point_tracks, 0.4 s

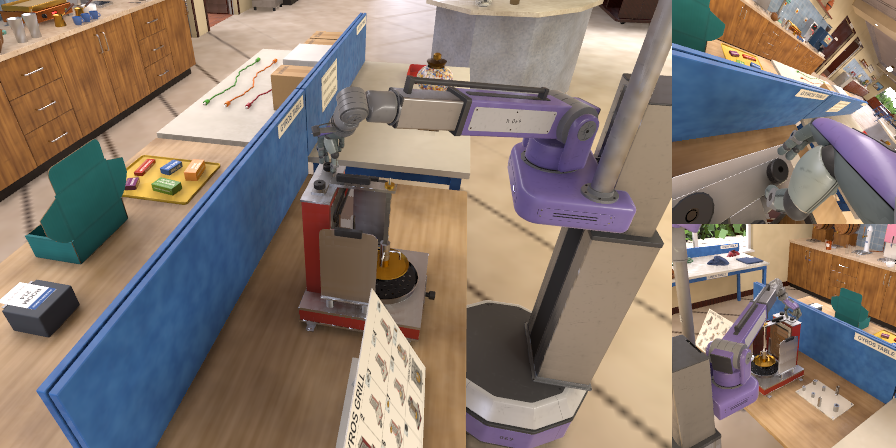R -20 -163 1246, 1 81 59, -41 -53 74, 44, tips 15 18 122, 23 76 123, 7 78 122, -8 30 71, -17 30 63. Base. Camera 1021, -1 -81 -59
0: (326.7, 120.7, 1.176)
1: (332.3, 167.7, 1.223)
2: (322.9, 157.4, 1.270)
3: (0.015, 0.018, 0.122)
4: (0.023, 0.076, 0.123)
5: (0.007, 0.078, 0.122)
6: (-0.008, 0.030, 0.071)
7: (-0.017, 0.030, 0.063)
base: (0.000, 0.000, 0.000)

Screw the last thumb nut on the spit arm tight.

0: (330.1, 105.5, 1.153)
1: (336.8, 155.3, 1.194)
2: (324.9, 143.0, 1.253)
3: (0.015, 0.010, 0.122)
4: (0.023, 0.085, 0.123)
5: (0.006, 0.086, 0.123)
6: (-0.008, 0.032, 0.077)
7: (-0.017, 0.032, 0.069)
